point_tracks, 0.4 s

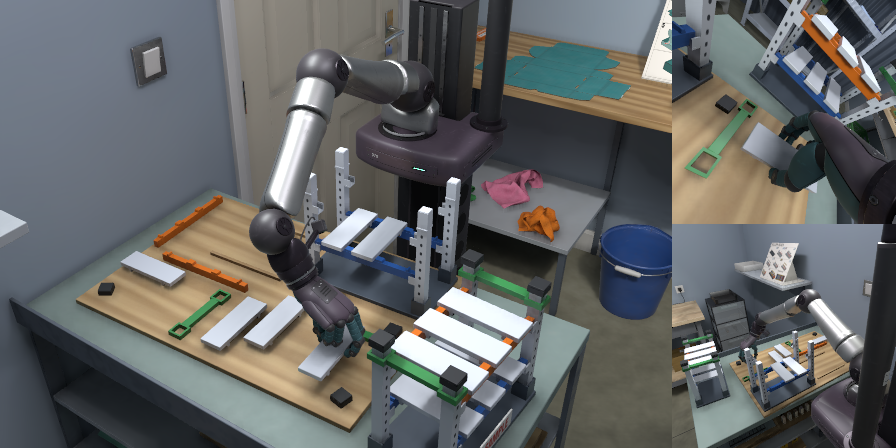R 2 210 1319, 2 83 55, 85 28 -45, 43, tips 15 16 124, 24 75 125, 6 75 125, -10 40 60, -21 40 54. Base. Camera 969, -2 -83 -55
0: (334.4, 287.8, 1.253)
1: (321.0, 334.9, 1.334)
2: (351.2, 347.3, 1.305)
3: (0.015, 0.016, 0.124)
4: (0.024, 0.075, 0.125)
5: (0.006, 0.075, 0.125)
6: (-0.010, 0.040, 0.060)
7: (-0.021, 0.040, 0.054)
base: (0.000, 0.000, 0.000)

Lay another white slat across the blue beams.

0: (347.3, 227.0, 1.287)
1: (337.8, 276.0, 1.368)
2: (360.6, 284.5, 1.346)
3: (0.016, 0.032, 0.122)
4: (0.023, 0.067, 0.124)
5: (0.006, 0.066, 0.123)
6: (-0.010, 0.040, 0.058)
7: (-0.021, 0.040, 0.053)
